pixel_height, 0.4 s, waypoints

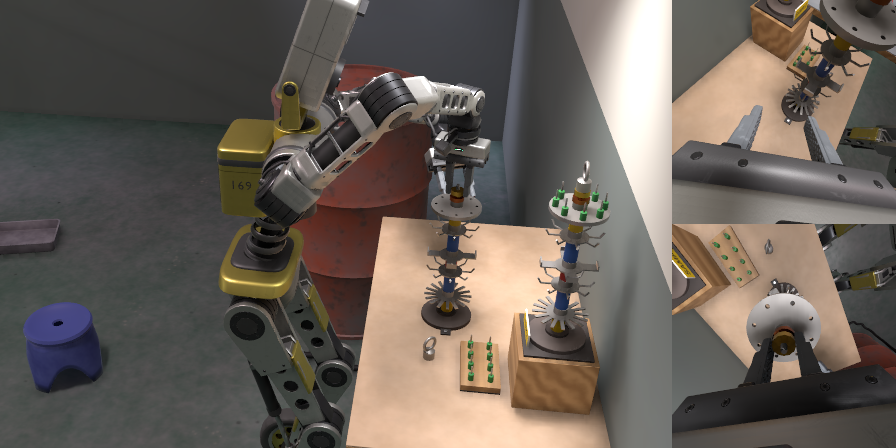R 274 857 1578, 0 100 0, -91 0 40, 29. L 304 958 1733, 19 68 -70, -97 0 -26, 56. Base. Camera 1205, 0 52 86, 100 -1 0

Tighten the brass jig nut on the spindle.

R457188348500499500513 L458194248 B500500500
